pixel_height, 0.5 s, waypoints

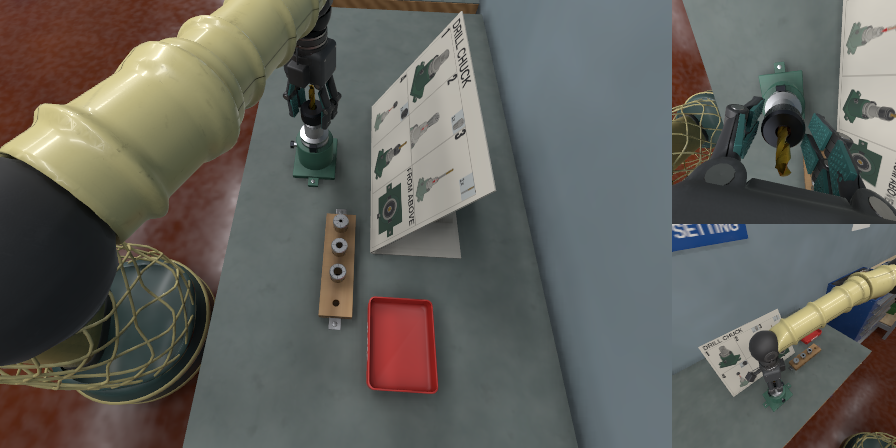R -40 505 514, 1 100 0, 89 -1 -45, 60. Camera 668, 1 89 45, 100 -1 0

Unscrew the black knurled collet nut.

R312108163500623499500
